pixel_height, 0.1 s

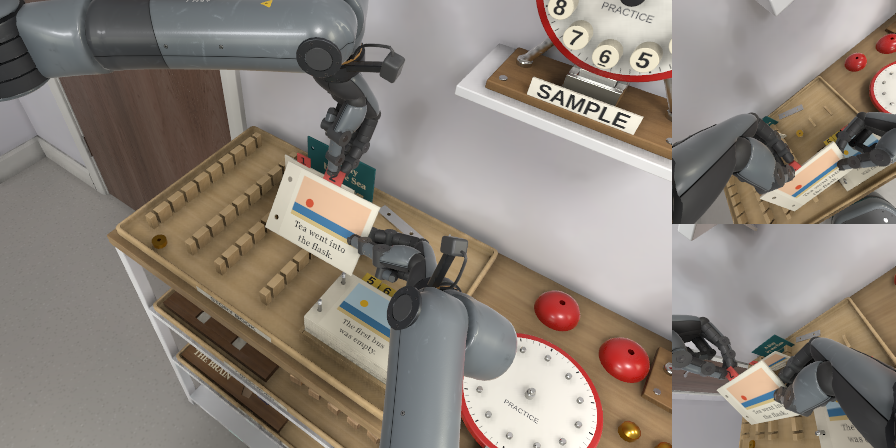R 46 538 441, -83 17 53, 54 48 69, 0, tips 17 39 123, 24 53 125, 6 51 124, -13 40 60. L 14 471 518, -28 87 -39, -51 -49 -71, 2, tips 17 -37 123, 24 -56 125, 6 -55 124, -14 -43 57. Base. Camera 727, 2 75 66, 100 -2 0

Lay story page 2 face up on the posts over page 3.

R362241189498500502500t504530485i498481491m500486492r500501498 L338148266505500496509t500505500i501495500m500496500r500501505
